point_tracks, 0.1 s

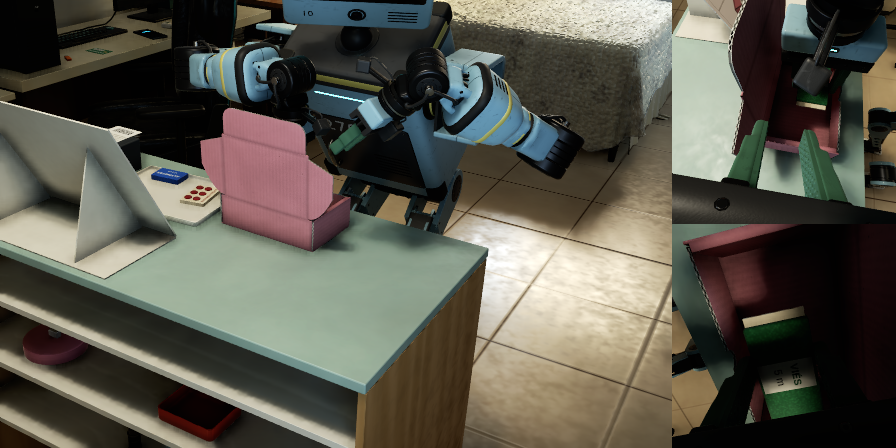R -92 -88 1598, -5 89 45, -51 36 -78, 53. L 13 -143 1461, -67 50 54, 50 -24 83, 30. Base. Camera 726, 3 -90 -44
0: (289.6, 120.6, 1.544)
1: (298.4, 172.6, 1.626)
2: (277.9, 184.4, 1.569)
10: (389.0, 105.1, 1.396)
11: (348.7, 141.7, 1.482)
12: (335.1, 146.1, 1.440)
base: (0.000, 0.000, 0.000)

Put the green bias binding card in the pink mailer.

0: (295.1, 143.6, 1.556)
1: (302.2, 195.1, 1.633)
2: (285.2, 205.6, 1.585)
10: (388.5, 105.3, 1.396)
11: (348.3, 141.9, 1.482)
12: (334.7, 146.3, 1.440)
